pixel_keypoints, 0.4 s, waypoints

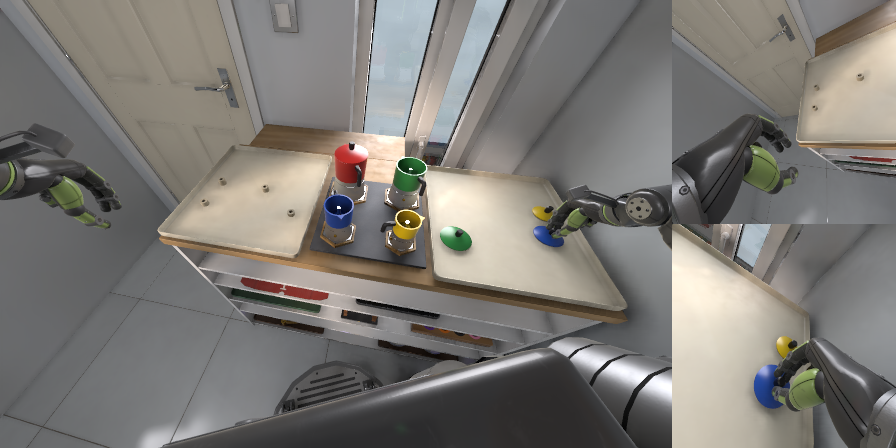R 578 15 588, 0 64 77, 40 -70 59, 11, tips 15 32 125, 24 57 126, 7 57 126, -10 40 66, -22 39 60. L -414 -19 402, 1 63 78, 36 72 -59, 31, tips 16 -24 124, 23 -69 125, 6 -70 125, -10 -40 66, -21 -39 59. Base. Camera 502, 0 -64 -77

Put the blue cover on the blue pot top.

R763449474721505483720497473t501510497i499498498m500496498r500500497l501501497 L200396500268495504273469496t500500500i500500500m500500500r500500500l500500500 B500500500
